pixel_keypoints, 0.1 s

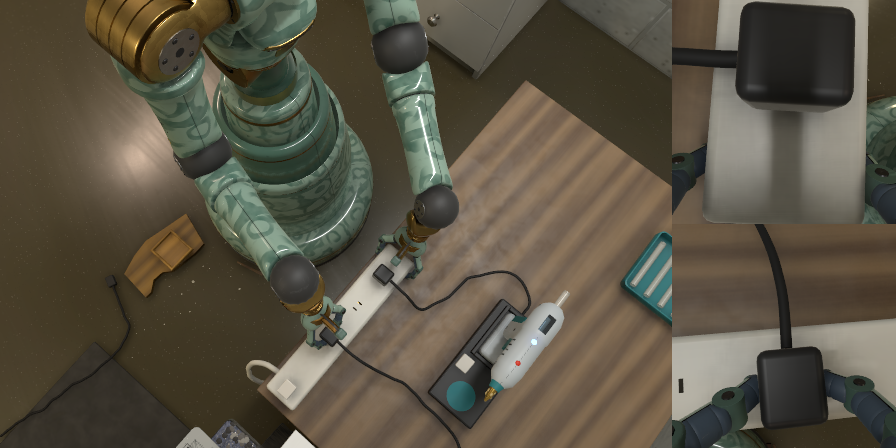R -8 176 876, 28 58 76, -68 68 -27, 19, tips 0 -12 93, 0 18 95. L 102 69 958, -28 55 79, -76 -63 17, 54, tips 0 33 96, 0 -32 96. Camera 964, 1 -26 -97

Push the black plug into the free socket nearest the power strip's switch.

R470610505499654502489671507t500531477i500458449 L584502504544541503569572506t500479498i500533491
